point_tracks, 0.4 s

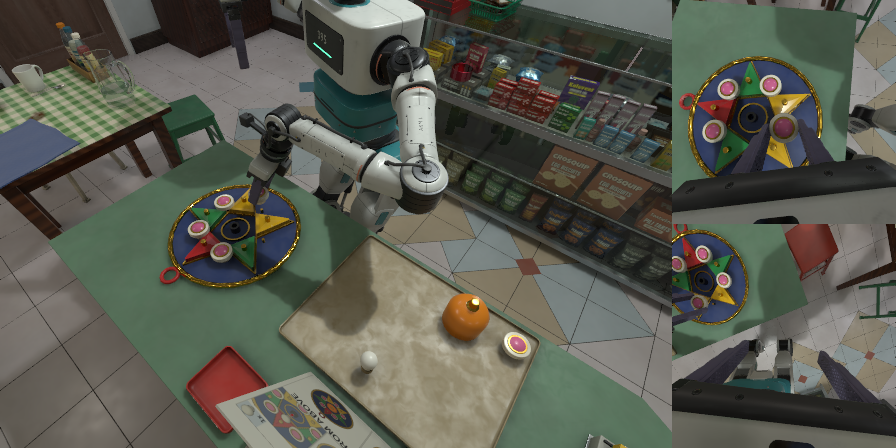R -264 -468 919, -1 64 77, -34 -72 60, 128. L -203 -85 891, -38 47 80, 38 -71 60, 51. Base. Camera 731, 1 -64 -77
0: (228.0, 1.1, 0.827)
1: (243.2, 63.4, 0.875)
2: (234.2, 40.7, 0.964)
10: (268.2, 163.3, 0.796)
11: (265.0, 182.4, 0.913)
12: (251.3, 199.9, 0.870)
base: (0.000, 0.000, 0.000)

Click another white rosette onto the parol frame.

0: (228.2, 1.1, 0.827)
1: (243.4, 63.4, 0.874)
2: (234.3, 40.7, 0.963)
10: (267.6, 165.2, 0.806)
11: (263.9, 184.7, 0.920)
12: (251.7, 199.6, 0.884)
